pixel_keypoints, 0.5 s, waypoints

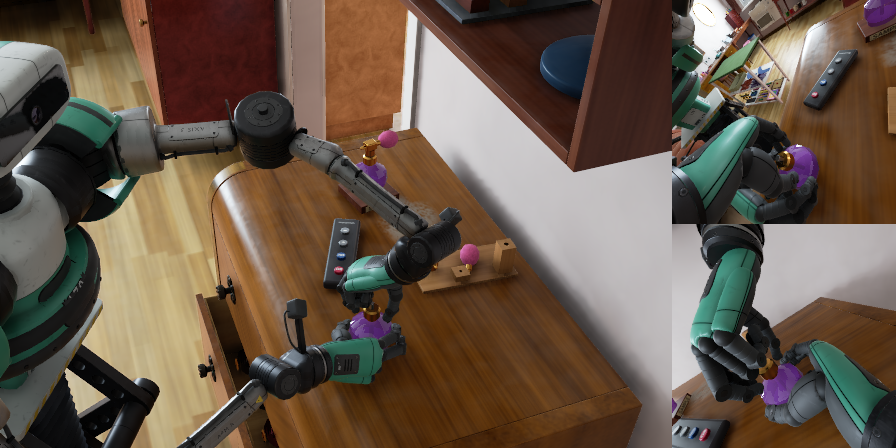R 58 175 1345, 23 -25 94, 97 14 -20, 65, tips 16 7 124, 23 86 125, 6 88 125, -10 43 56, -22 42 51. L 60 139 1327, 1 78 63, 85 32 -41, 39, tips 15 -20 124, 24 -73 126, 6 -74 125, -10 -41 63, -22 -40 56. Base. Camera 1020, 0 -78 -63

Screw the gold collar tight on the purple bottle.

R519699500513650499555660501t502534494i499483498m500483497r500500500l500500500 L536543501550620515519632486t499500500i500500500m500500500r500501503l500500503 B500500500
